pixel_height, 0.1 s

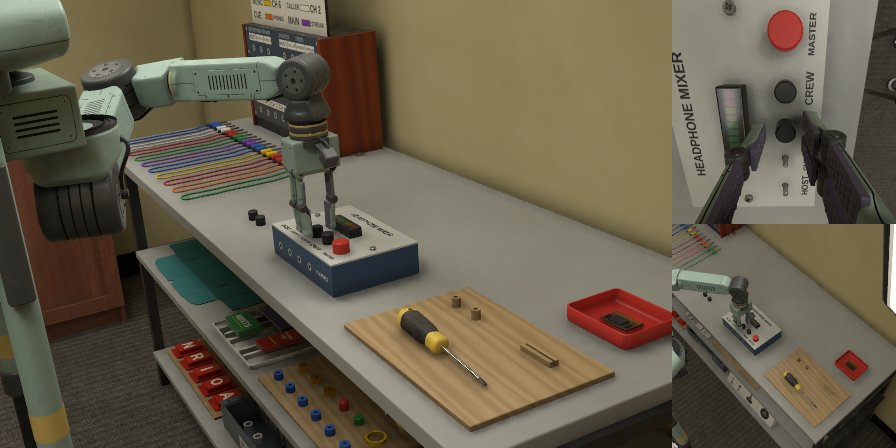R -72 488 1367, 0 100 0, -90 0 -44, 36. Base. Camera 576, -3 34 94, 100 8 0

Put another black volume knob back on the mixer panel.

R314200122
